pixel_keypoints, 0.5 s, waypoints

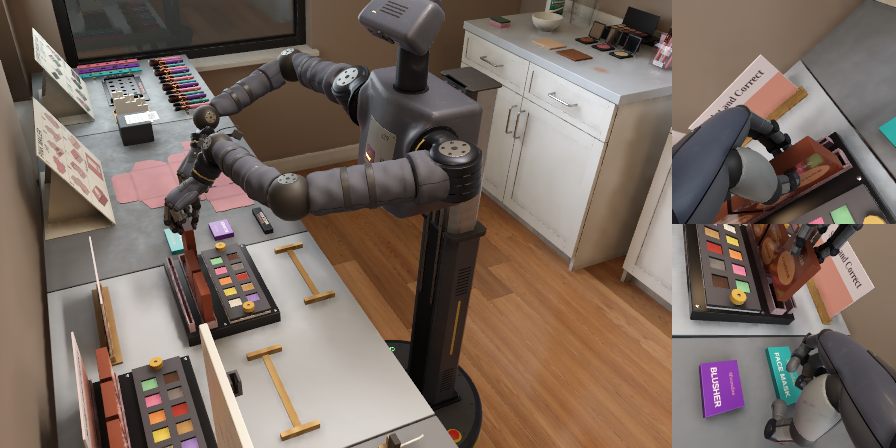R -377 -74 1718, -1 82 57, -28 54 -79, 21, tips 17 22 107, 17 72 108, 6 44 74, -10 40 66, -21 39 60. L -372 5 1510, 2 85 52, 92 -22 33, 18, tips 14 -30 125, 23 -62 125, 6 -62 126, -10 -43 56, -22 -41 51. Base. Camera 1019, 1 -83 -56

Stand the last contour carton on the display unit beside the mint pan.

R361403499368455498364464501t500500500i500501500m500500500r500500500l500500500 L339443500351505499342508502t501490497i499504499m500505498r500500500l501501501 B500500500
